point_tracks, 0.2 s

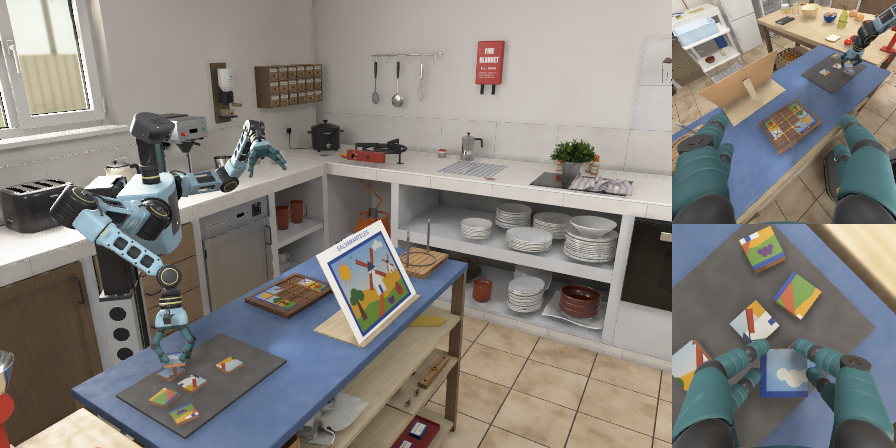R -442 363 1366, 9 99 -6, -98 7 -19, 24, tips 19 -22 129, 19 18 128, -19 33 131, -19 -33 131. L -265 -216 1919, 31 78 -54, -95 24 -21, 112, tips 19 66 131, 19 -66 131, -19 -66 131, -19 66 131. Base. Camera 848, -2 -95 -32
0: (170.3, 311.8, 1.373)
1: (181.5, 355.0, 1.370)
2: (164.9, 356.9, 1.362)
3: (0.019, -0.022, 0.129)
4: (0.019, 0.018, 0.128)
5: (-0.019, 0.033, 0.131)
6: (-0.019, -0.033, 0.131)
10: (258.9, 144.8, 1.983)
11: (249.2, 170.4, 1.905)
12: (282.7, 163.1, 1.933)
13: (0.019, 0.066, 0.131)
14: (0.019, -0.066, 0.131)
15: (-0.019, -0.066, 0.131)
16: (-0.019, 0.066, 0.131)
base: (0.000, 0.000, 0.000)

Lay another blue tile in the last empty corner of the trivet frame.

0: (192.2, 300.4, 1.419)
1: (204.2, 341.4, 1.421)
2: (188.4, 343.9, 1.410)
5: (-0.019, 0.019, 0.129)
6: (-0.019, -0.020, 0.129)
10: (258.9, 144.8, 1.983)
11: (249.1, 170.4, 1.905)
12: (282.7, 163.1, 1.932)
